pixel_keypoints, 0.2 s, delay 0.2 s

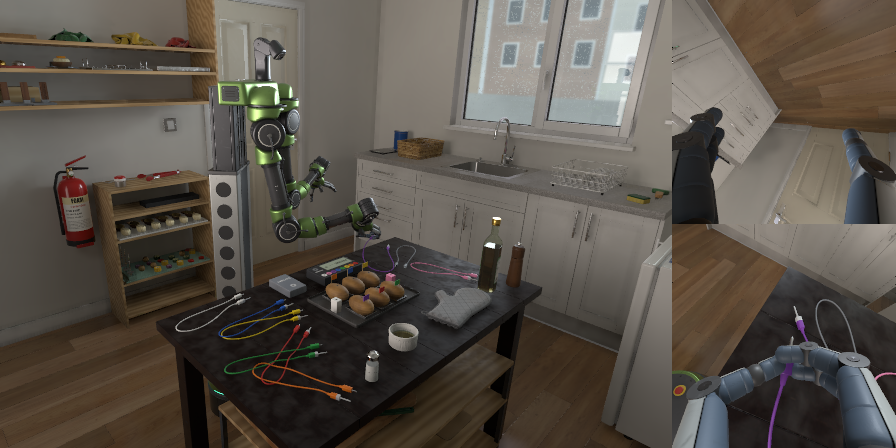R 164 60 2044, 43 49 76, 90 -17 -40, 0, tips 0 -7 128, 12 1 127, -12 13 131. L -78 -173 2620, 28 54 79, -90 43 3, 126, tips 0 75 145, 12 -74 147, -12 -74 147. Base. Camera 1549, 2 -95 -32

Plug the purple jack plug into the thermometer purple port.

R520498485529523481533523479t500505498i500500500m500486491 L479436500 B500500500
